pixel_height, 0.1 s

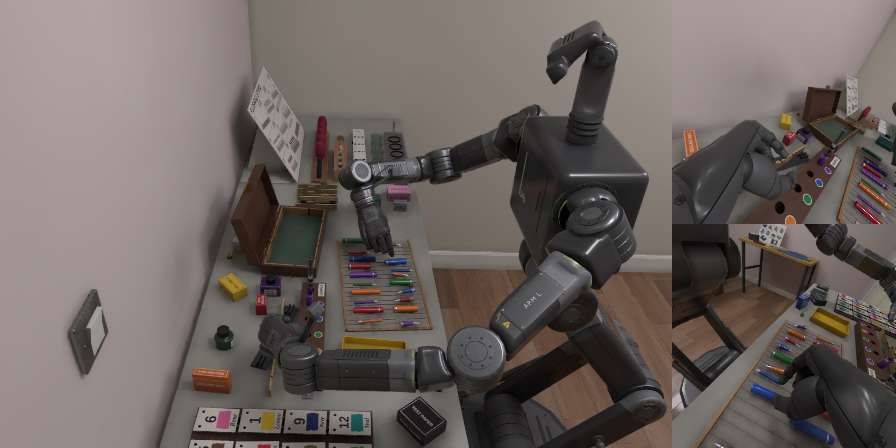R 160 922 1257, 37 93 4, 12 0 -99, 7, tips 15 31 125, 16 62 125, 6 44 74, -10 40 66, -21 39 60. L -77 868 910, 31 55 77, 89 10 -44, 11, tips 15 -29 124, 15 -66 125, 7 -43 74, -10 -40 66, -21 -39 59. Base. Camera 980, 1 56 83, 100 -2 0

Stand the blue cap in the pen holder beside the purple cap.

R388251049500500500501t500500499i500501500m500501500r500500501l500500500 L292322113500500500501t500500500i500500500m500500500r500500500l499500499 B500500500
